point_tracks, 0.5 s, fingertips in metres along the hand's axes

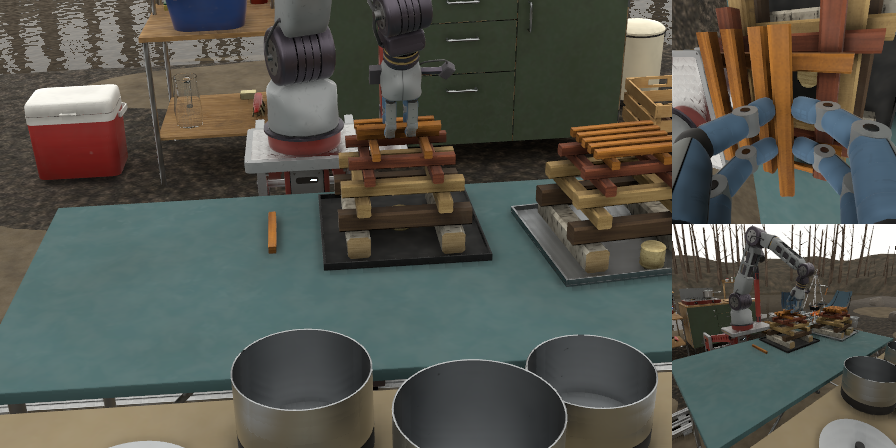R 112 -177 1700, 3 64 76, 5 76 -65, 10, tips 18 -13 146, 18 13 146, -18 14 146, -18 -12 146. Base. Camera 820, -4 -90 -44
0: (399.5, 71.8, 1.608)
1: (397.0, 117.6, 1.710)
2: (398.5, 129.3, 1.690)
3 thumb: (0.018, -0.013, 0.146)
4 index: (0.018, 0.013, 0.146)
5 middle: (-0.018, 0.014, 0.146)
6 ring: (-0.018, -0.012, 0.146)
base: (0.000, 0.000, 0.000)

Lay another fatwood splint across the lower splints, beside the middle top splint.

0: (400.3, 77.8, 1.613)
1: (397.8, 125.2, 1.711)
2: (398.9, 133.0, 1.698)
3 thumb: (0.018, -0.005, 0.143)
4 index: (0.018, 0.000, 0.141)
5 middle: (-0.018, 0.001, 0.141)
6 ring: (-0.018, 0.000, 0.141)
